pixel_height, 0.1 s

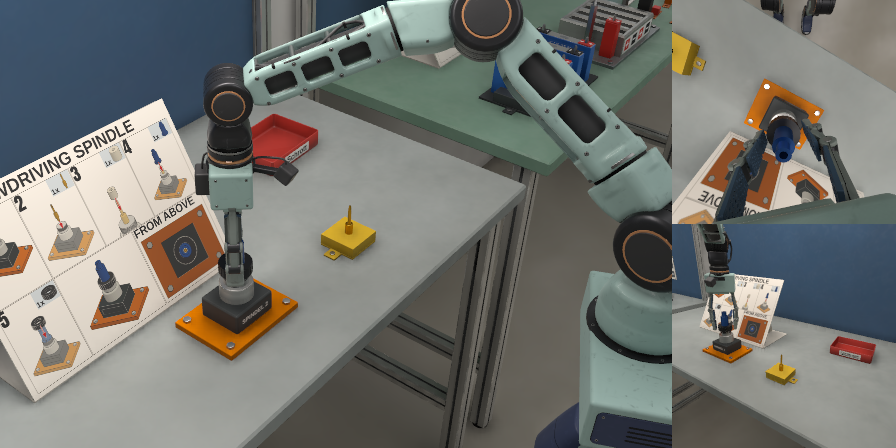R -127 857 1080, 0 100 0, 10 0 -100, 62. Camera 977, 2 59 81, 100 -3 0

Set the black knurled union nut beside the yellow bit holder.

R234258119500554500500
